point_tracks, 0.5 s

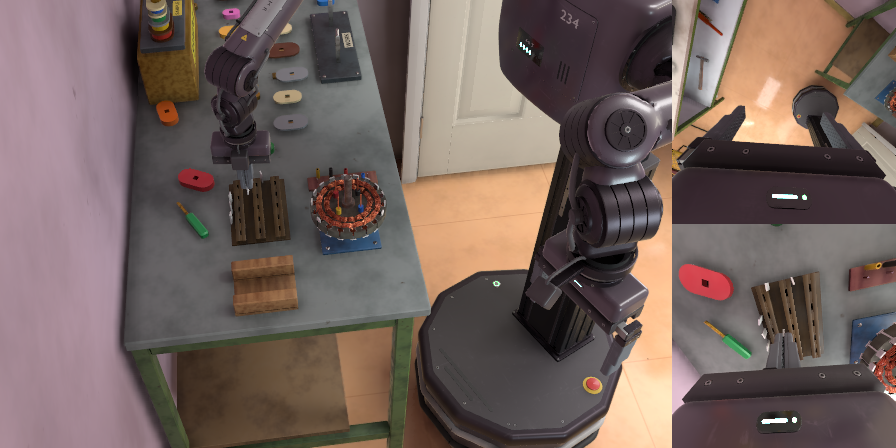R -181 -86 1627, 2 65 76, 100 -2 -2, 1. L 278 120 938, 3 64 76, -53 -64 56, 110. Base. Camera 1269, -3 -65 -76
0: (238.8, 137.3, 1.536)
1: (240.4, 180.6, 1.627)
2: (250.9, 180.4, 1.627)
10: (595.7, 263.4, 0.846)
11: (535.7, 287.5, 0.974)
12: (613.3, 366.5, 0.902)
base: (0.000, 0.000, 0.000)

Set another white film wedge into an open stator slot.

0: (279.4, 137.9, 1.464)
1: (279.1, 182.0, 1.557)
2: (289.0, 183.9, 1.553)
10: (596.1, 263.9, 0.846)
11: (536.1, 287.9, 0.974)
12: (613.7, 367.0, 0.902)
